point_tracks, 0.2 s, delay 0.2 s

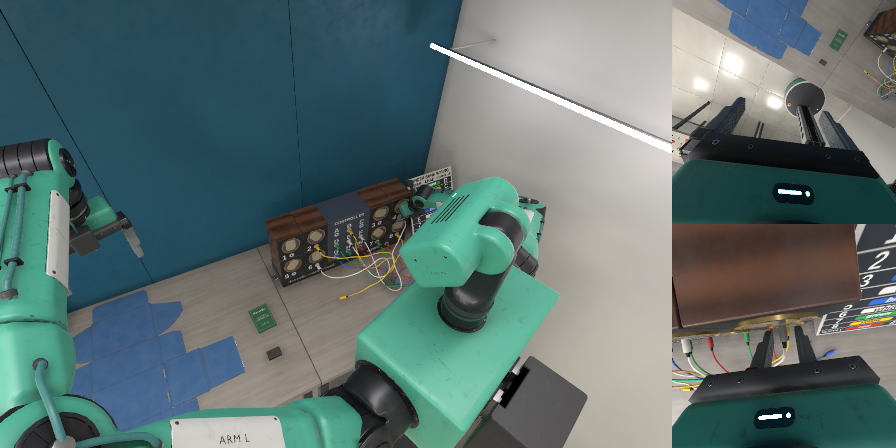R 291 -32 1587, -22 35 91, 88 -33 34, 31. L -403 76 633, -1 71 70, 71 -49 50, 110. Base. Camera 1283, 1 -71 -70
0: (413.8, 204.6, 1.478)
1: (397.4, 217.5, 1.579)
2: (407.1, 213.7, 1.596)
10: (66.4, 216.4, 0.548)
11: (138.5, 247.3, 0.665)
12: (60.3, 288.5, 0.600)
base: (0.000, 0.000, 0.000)

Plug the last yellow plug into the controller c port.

0: (416.7, 202.2, 1.437)
1: (399.5, 215.6, 1.537)
2: (409.2, 211.5, 1.555)
10: (66.6, 216.1, 0.549)
11: (138.6, 247.0, 0.666)
12: (60.5, 288.2, 0.601)
